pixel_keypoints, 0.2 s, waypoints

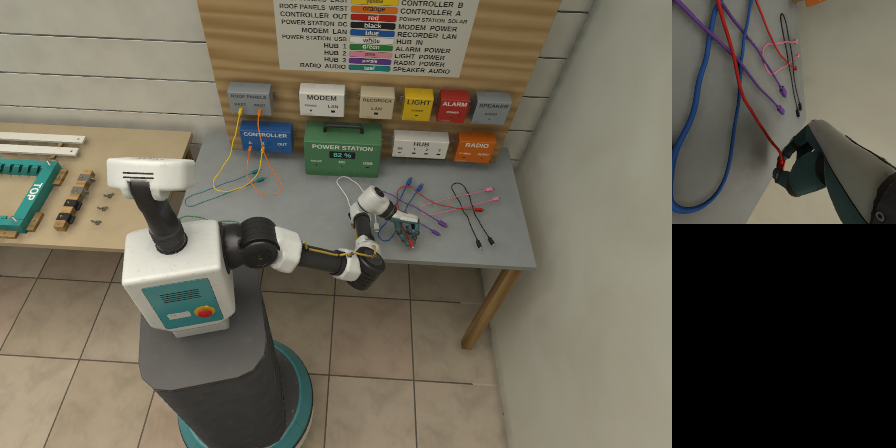R 262 61 1600, 26 93 28, 93 -32 21, 2, tips 15 34 124, 16 56 126, 7 45 63, -10 42 56, -22 41 51. Base. Camera 2168, 1 -60 -80

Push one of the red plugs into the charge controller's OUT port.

R567476493573525494576524493t501508498i501492497m500500500r500500500l501500500 B500500500
